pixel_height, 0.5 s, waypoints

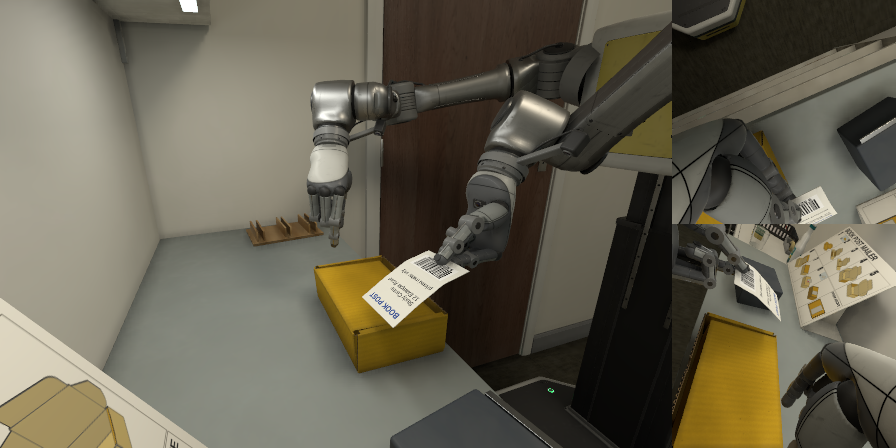R -2 205 570, 2 99 10, -17 10 -98, 34, tips 13 17 134, 16 86 136, 6 48 80, -11 43 71. L 135 188 391, -81 27 -52, -23 -96 -14, 0, tips 17 -42 135, 18 -53 135, 7 -49 68, -11 -47 60. Base. Camera 343, -1 32 95, 100 2 0

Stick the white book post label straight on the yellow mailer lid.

R341236133500500500501t500500500i500500500m500500500r500500500 L403248135501508498501t501487496i501508497m500500500r500500500
